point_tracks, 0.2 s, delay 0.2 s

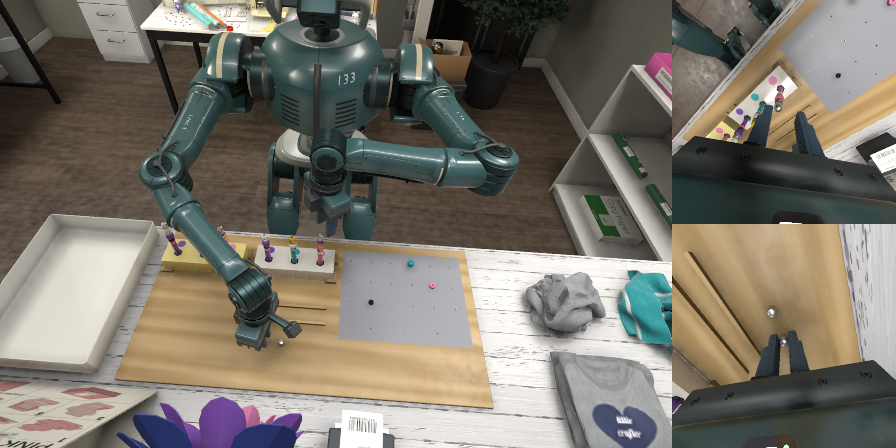R -159 250 831, -3 64 77, -26 74 -62, 13. L -22 1 830, -4 63 77, 52 67 -52, 32. Base. Camera 1647, 3 -63 -77
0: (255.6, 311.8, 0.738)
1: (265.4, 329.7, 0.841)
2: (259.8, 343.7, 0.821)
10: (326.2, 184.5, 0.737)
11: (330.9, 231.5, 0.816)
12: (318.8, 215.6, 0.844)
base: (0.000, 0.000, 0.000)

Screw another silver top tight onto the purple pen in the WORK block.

0: (254.0, 266.7, 0.727)
1: (260.0, 291.3, 0.828)
2: (261.9, 302.6, 0.811)
10: (356.4, 200.1, 0.766)
11: (361.2, 242.2, 0.849)
12: (343.0, 230.3, 0.868)
